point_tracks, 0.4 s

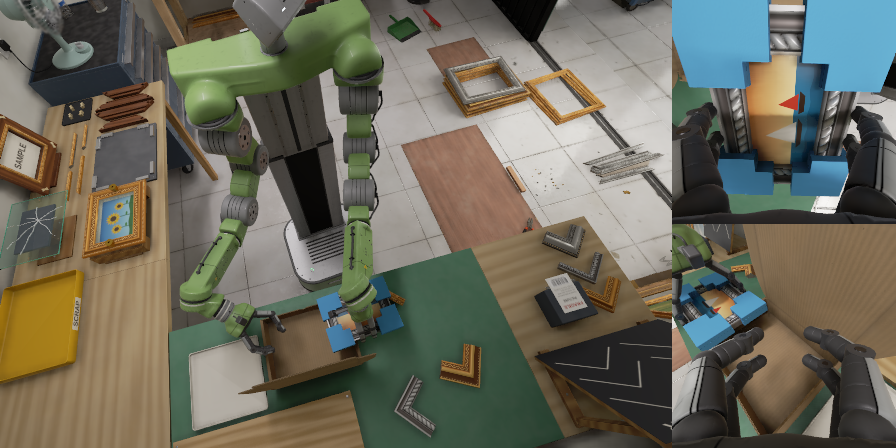R -178 331 952, 80 55 25, -44 82 -37, 44, tips 18 -30 147, 18 30 147, -18 30 146, -18 -30 147. L 74 281 1040, 8 44 89, -32 -84 45, 126, tips 18 80 143, 18 -80 143, -18 -80 142, -18 80 143. Base. Camera 1162, -8 -45 -89
0: (237.4, 317.4, 0.922)
1: (279.1, 326.8, 0.964)
2: (267.8, 347.5, 0.940)
3: (0.018, -0.030, 0.147)
4: (0.018, 0.030, 0.147)
5: (-0.018, 0.030, 0.146)
6: (-0.018, -0.030, 0.147)
10: (357.6, 303.1, 0.933)
11: (350.6, 290.3, 1.073)
12: (366.9, 334.3, 1.008)
13: (0.018, 0.080, 0.143)
14: (0.018, -0.080, 0.143)
15: (-0.018, -0.080, 0.142)
16: (-0.018, 0.080, 0.143)
base: (0.000, 0.000, 0.000)

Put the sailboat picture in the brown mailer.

0: (237.8, 317.1, 0.921)
1: (279.4, 326.5, 0.963)
2: (268.2, 347.3, 0.940)
5: (-0.018, 0.030, 0.147)
10: (358.1, 302.7, 0.933)
11: (350.9, 290.0, 1.072)
12: (367.2, 334.1, 1.007)
13: (0.018, 0.050, 0.150)
14: (0.018, -0.038, 0.151)
15: (-0.018, -0.037, 0.150)
16: (-0.018, 0.035, 0.150)
base: (-0.007, -0.085, -0.046)
